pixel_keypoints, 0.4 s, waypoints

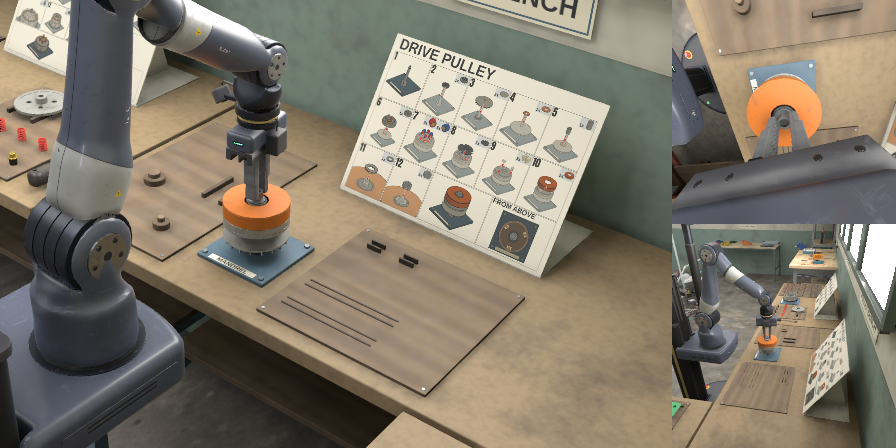R -127 -57 1694, -5 84 54, 45 -46 77, 18. Base. Camera 1000, 5 -84 -54

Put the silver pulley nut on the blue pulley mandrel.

R422346500411445508430445493 B500500500
